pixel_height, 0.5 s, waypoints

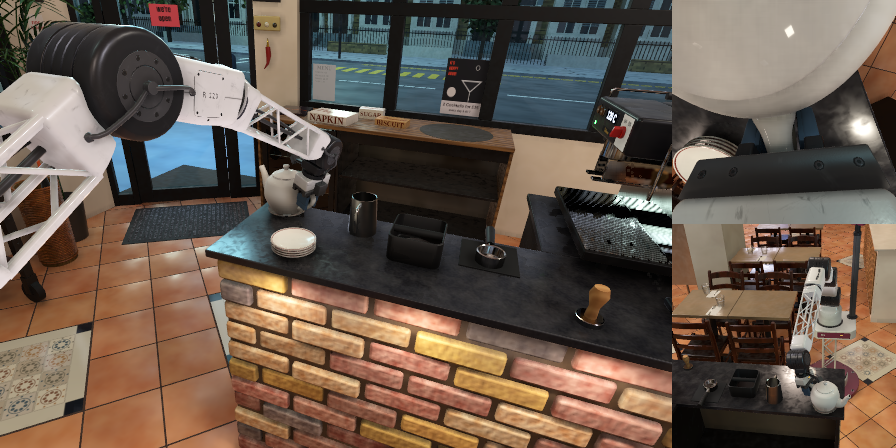R -70 481 1075, -21 96 19, 67 0 75, 25. Camera 543, 2 46 89, 100 -4 0

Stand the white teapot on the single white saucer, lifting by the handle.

R308195086500500501528
